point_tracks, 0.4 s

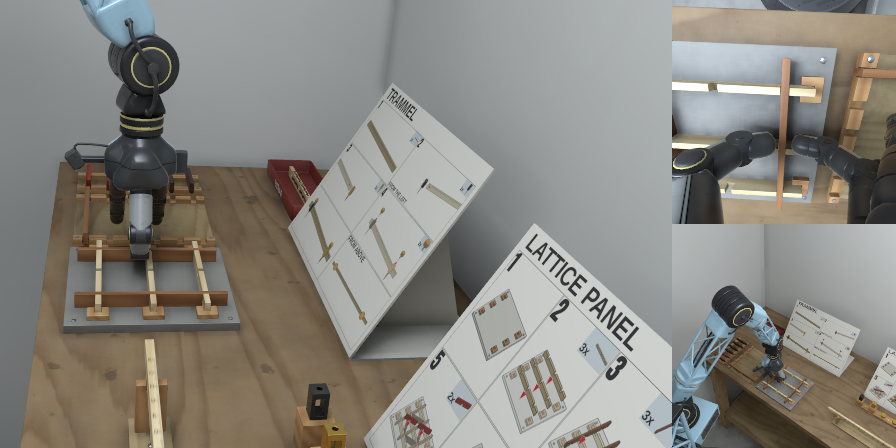R -290 37 1290, -10 93 35, -23 -36 90, 16, tips 0 -21 158, 30 117 164, 0 18 160, -30 117 164. Camera 569, 11 -92 -38
0: (139.5, 170.1, 1.248)
1: (137.8, 252.7, 1.274)
2: (137.2, 243.2, 1.306)
3: (0.000, -0.021, 0.158)
4: (0.030, 0.117, 0.164)
5: (0.000, 0.018, 0.160)
6: (-0.030, 0.117, 0.164)

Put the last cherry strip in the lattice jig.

0: (139.7, 167.5, 1.247)
1: (138.0, 250.3, 1.273)
2: (137.3, 240.8, 1.305)
4: (0.030, 0.124, 0.158)
5: (0.000, 0.019, 0.160)
6: (-0.030, 0.125, 0.157)
